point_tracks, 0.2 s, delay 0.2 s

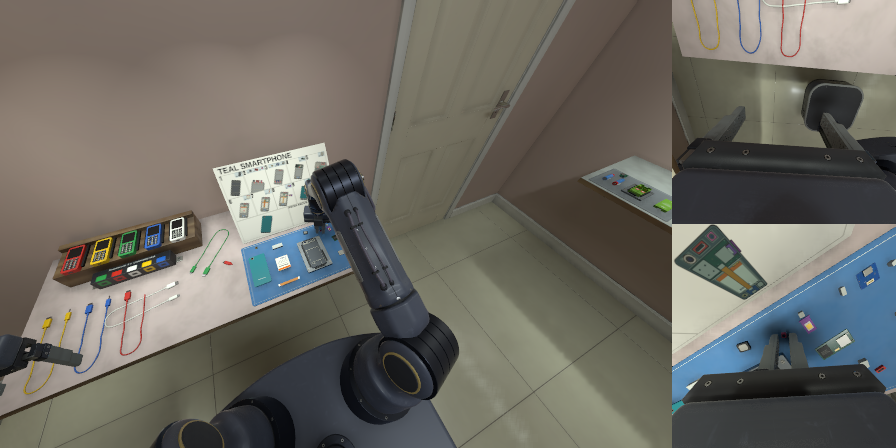R -64 25 922, 0 64 76, 100 2 -2, 14. L -571 286 426, 0 64 76, 92 -31 26, 110. Base. Head -24 50. Camera 736, 0 -64 -77
0: (317.7, 208.9, 0.830)
1: (315.2, 229.0, 0.922)
2: (323.5, 229.2, 0.921)
10: (-48.1, 363.0, 0.334)
11: (76.0, 357.6, 0.443)
12: (-10.5, 390.7, 0.409)
base: (0.000, 0.000, 0.000)
head: (-0.415, 0.870)

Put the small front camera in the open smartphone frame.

0: (317.7, 208.9, 0.830)
1: (316.0, 229.0, 0.922)
2: (322.7, 229.2, 0.921)
10: (-48.1, 363.0, 0.334)
11: (76.0, 357.7, 0.443)
12: (-10.6, 390.8, 0.409)
